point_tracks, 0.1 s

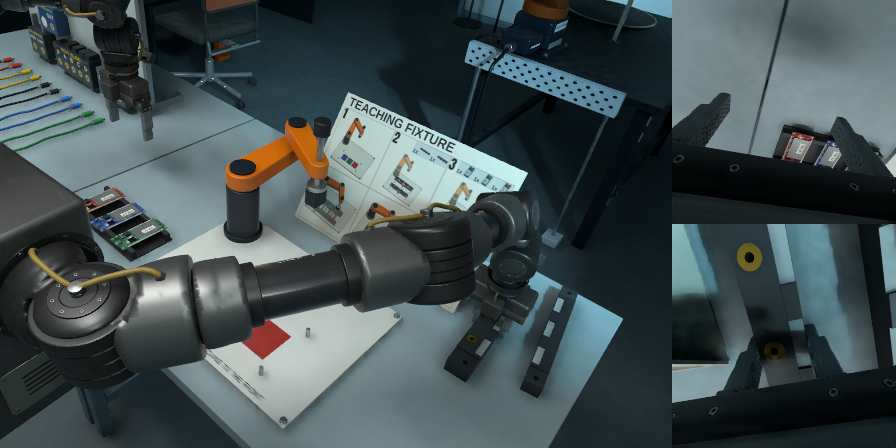R 291 188 1024, 1 69 73, 79 44 -42, 44. L -467 -225 1235, -10 78 62, 79 44 -42, 110. Base. Camera 758, 10 -78 -62
0: (503.3, 284.3, 0.936)
1: (474.1, 314.2, 1.037)
2: (505.1, 331.8, 1.010)
10: (122.2, 74.1, 1.161)
11: (148.3, 134.7, 1.208)
12: (112.0, 114.1, 1.263)
base: (0.000, 0.000, 0.000)

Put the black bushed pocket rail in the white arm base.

0: (505.8, 278.6, 0.928)
1: (479.2, 311.1, 1.026)
2: (504.1, 325.1, 1.004)
10: (122.1, 74.1, 1.161)
11: (148.2, 134.6, 1.208)
12: (111.9, 114.1, 1.263)
